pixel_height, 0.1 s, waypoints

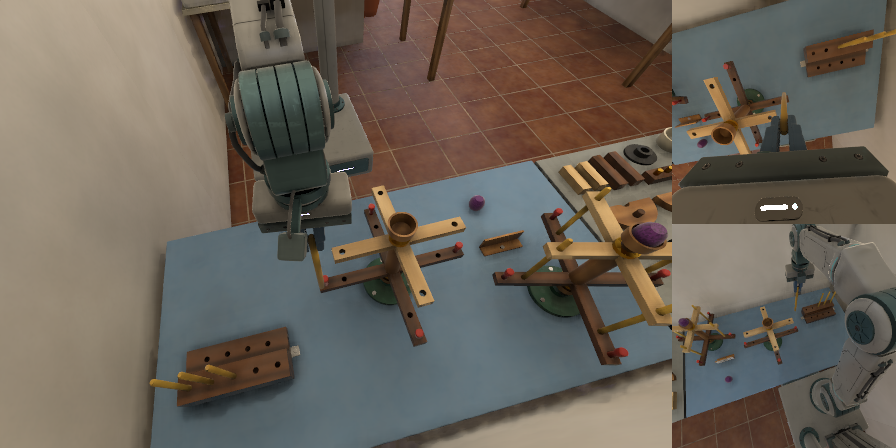R -54 384 213, -1 100 -1, -99 -1 -10, 11. Base. Camera 799, -4 84 54, 100 5 0

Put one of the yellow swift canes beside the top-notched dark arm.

R326213438500487499489 B500500500
